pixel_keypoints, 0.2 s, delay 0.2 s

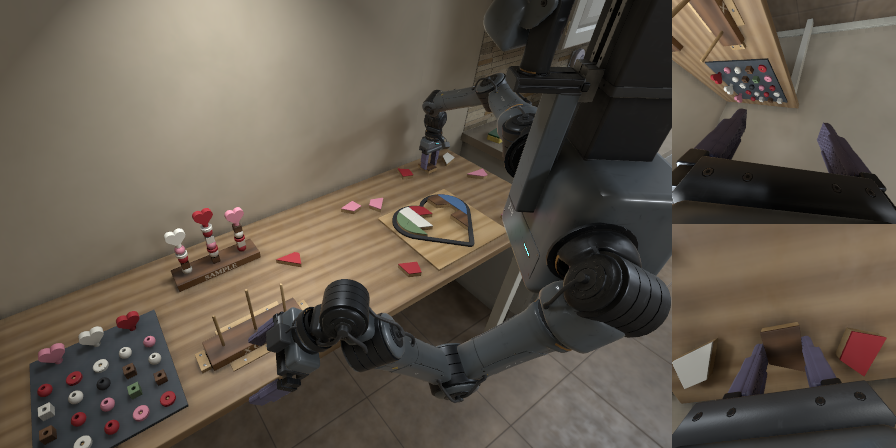R 401 -260 1661, 1 77 64, -83 37 -43, 46. L -131 245 654, -69 57 44, 17 72 -68, 94. Base. Camera 903, -1 -77 -64

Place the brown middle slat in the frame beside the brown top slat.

R598368468598404468589410471 L469665501 B500500500
